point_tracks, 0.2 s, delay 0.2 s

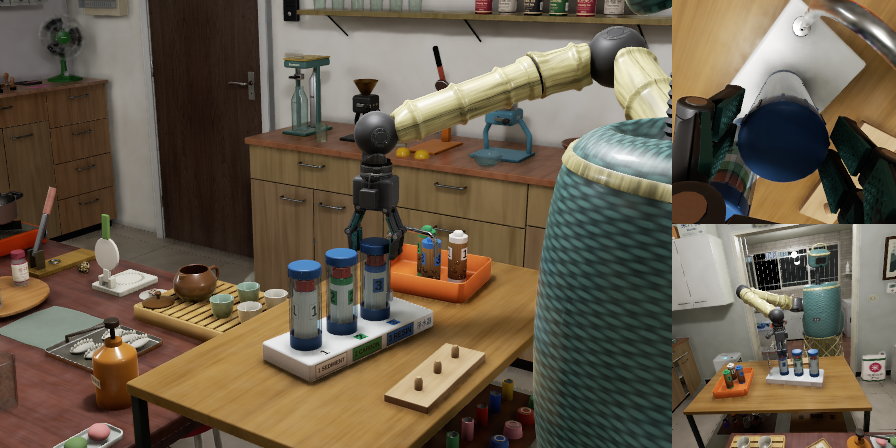R 79 47 1674, 1 96 29, 92 11 -37, 73. Base. Camera 1616, -1 -96 -29
0: (375.0, 188.5, 1.639)
1: (353.1, 243.8, 1.691)
2: (396.5, 249.2, 1.657)
base: (0.000, 0.000, 0.000)

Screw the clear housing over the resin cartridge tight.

0: (375.3, 165.7, 1.624)
1: (347.5, 222.0, 1.680)
2: (404.2, 227.8, 1.635)
